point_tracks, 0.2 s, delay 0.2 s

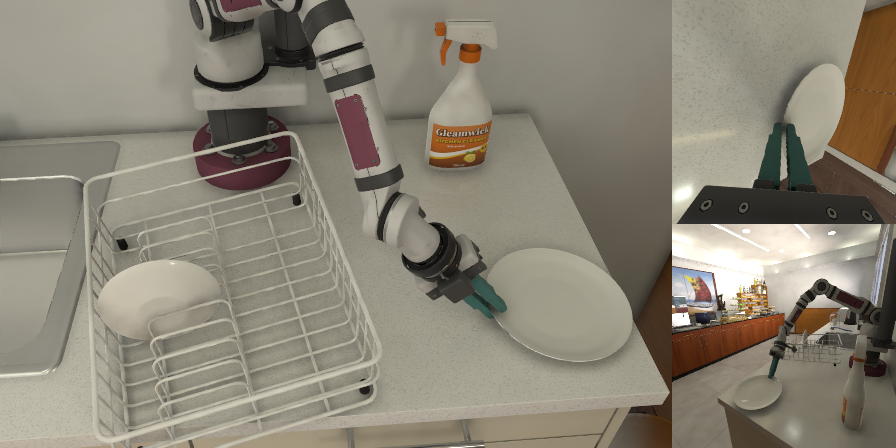R 214 113 882, 62 50 60, 77 -53 -35, 6. Camera 1634, -1 -72 -69
0: (446.2, 265.3, 0.810)
1: (483.8, 310.2, 0.887)
2: (500.1, 300.9, 0.877)

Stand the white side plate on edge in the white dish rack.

0: (457.2, 234.5, 0.774)
1: (495.3, 284.0, 0.850)
2: (508.6, 276.5, 0.844)
